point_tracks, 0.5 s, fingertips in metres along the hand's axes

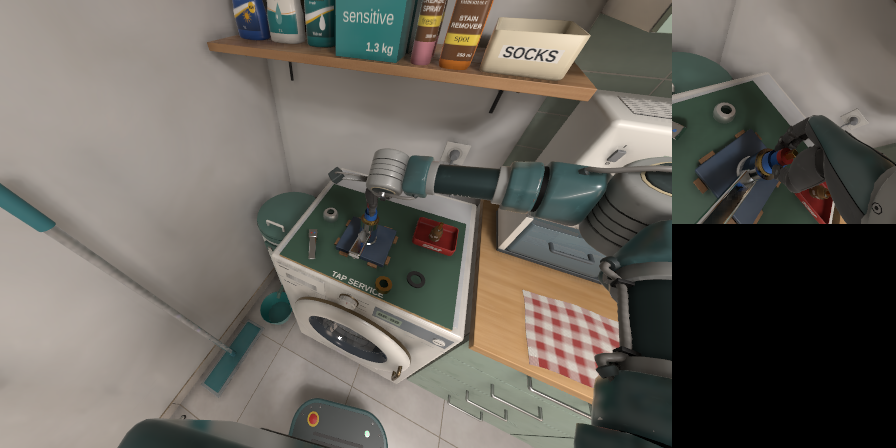R 102 -45 634, 3 66 75, 14 -75 65, 16, tips 15 30 124, 24 62 126, 7 62 125, -10 42 56, -22 42 51. Base. Head 12 48. Camera 603, 0 -66 -75
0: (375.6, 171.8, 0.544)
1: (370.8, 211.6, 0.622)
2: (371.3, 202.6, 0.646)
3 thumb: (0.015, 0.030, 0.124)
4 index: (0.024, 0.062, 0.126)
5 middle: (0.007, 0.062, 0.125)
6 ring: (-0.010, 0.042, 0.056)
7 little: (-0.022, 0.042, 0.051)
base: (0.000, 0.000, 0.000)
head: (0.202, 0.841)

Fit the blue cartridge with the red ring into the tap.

0: (374.3, 180.3, 0.561)
1: (369.9, 216.1, 0.645)
2: (370.2, 210.8, 0.658)
3 thumb: (0.020, 0.057, 0.114)
4 index: (0.021, 0.045, 0.120)
5 middle: (0.006, 0.049, 0.119)
6 ring: (-0.010, 0.043, 0.056)
